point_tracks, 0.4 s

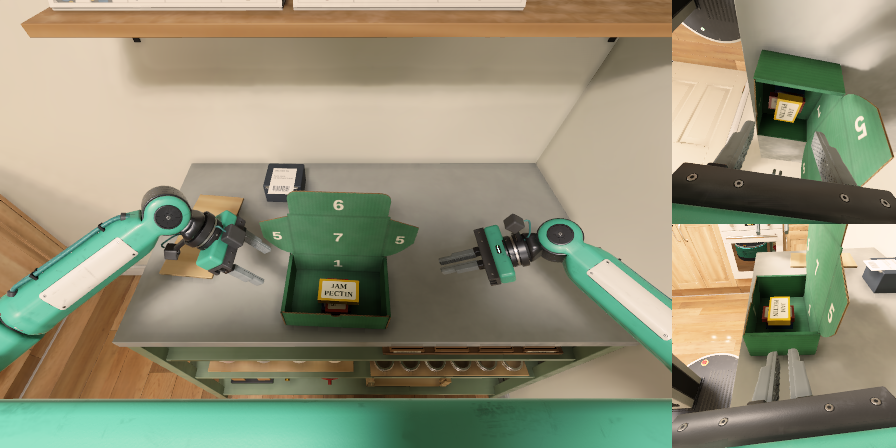R 240 90 659, -87 28 41, -4 -86 51, 11. L -158 83 634, 61 51 61, 5 -79 62, 67. Base. Head 0 52. Camera 1593, 0 -62 -79
0: (505.8, 251.0, 0.610)
1: (446.8, 271.1, 0.651)
2: (443.7, 257.8, 0.667)
10: (210.4, 234.8, 0.561)
11: (263.5, 245.5, 0.661)
12: (255.1, 281.5, 0.607)
base: (0.000, 0.000, 0.000)
head: (-0.001, 0.901)

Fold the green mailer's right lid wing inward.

0: (505.2, 246.8, 0.619)
1: (445.4, 262.9, 0.651)
2: (442.9, 250.5, 0.669)
10: (182.1, 218.2, 0.569)
11: (247.1, 225.9, 0.644)
12: (237.9, 257.7, 0.595)
